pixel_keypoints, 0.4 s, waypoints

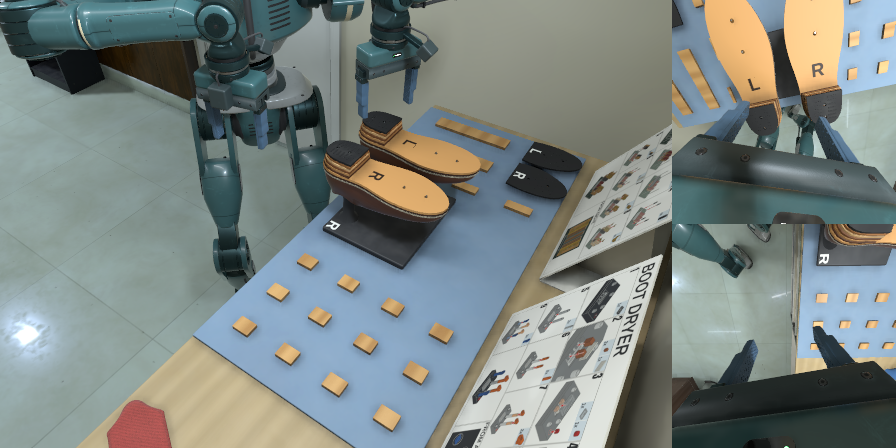R -169 -156 886, 0 72 70, 93 26 -27, 78. L 95 -230 960, 1 72 69, -87 35 -34, 92. Base. Camera 786, 0 -72 -70

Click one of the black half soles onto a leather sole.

R394272501382358500427375501 L558230504526333502581308506 B500500500
